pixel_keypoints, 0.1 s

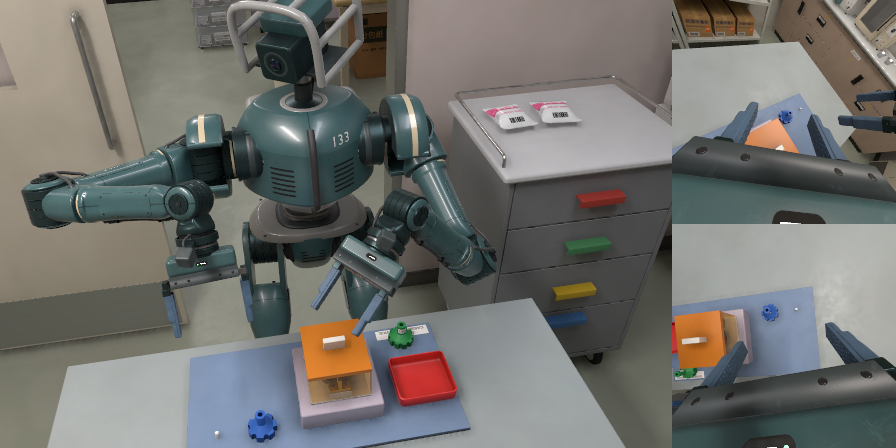R -206 164 987, 15 97 17, -96 19 -19, 110. L 3 148 947, -55 82 -15, -82 -48 32, 70. Base. Camera 927, -3 -80 -60

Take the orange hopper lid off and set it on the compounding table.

R364542500 L529545502475627501524662510 B500500500
